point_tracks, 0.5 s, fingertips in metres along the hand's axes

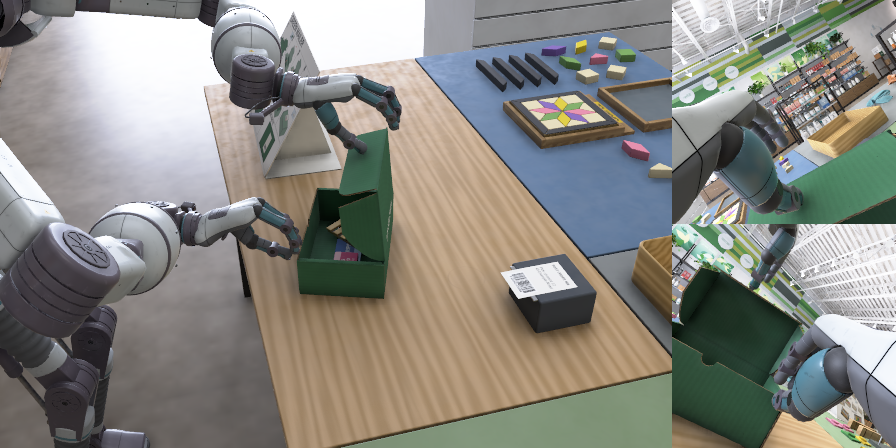R -92 43 1403, 79 55 27, 60 -60 -53, 9, tips 21 43 153, 30 73 155, 6 73 155. L 74 -173 1392, 68 64 35, -72 51 47, 61, tips 21 -17 154, 29 -98 154, 6 -99 155. Base. Camera 941, -4 -82 -58
0: (234.7, 210.7, 1.371)
1: (282.6, 250.0, 1.411)
2: (291.3, 240.9, 1.395)
3 thumb: (0.021, 0.043, 0.153)
4 index: (0.030, 0.073, 0.155)
5 middle: (0.006, 0.073, 0.155)
10: (330.7, 86.7, 1.350)
11: (358.6, 143.4, 1.411)
12: (390.4, 118.9, 1.373)
13 thumb: (0.021, -0.017, 0.154)
14 index: (0.029, -0.098, 0.154)
15 middle: (0.006, -0.099, 0.155)
base: (0.000, 0.000, 0.000)

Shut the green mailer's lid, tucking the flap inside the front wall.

0: (241.0, 203.2, 1.403)
1: (287.4, 242.0, 1.444)
2: (296.2, 232.9, 1.428)
3 thumb: (0.021, 0.042, 0.154)
10: (356.8, 80.6, 1.337)
11: (359.2, 142.4, 1.409)
12: (400.3, 130.1, 1.383)
13 thumb: (0.020, -0.015, 0.153)
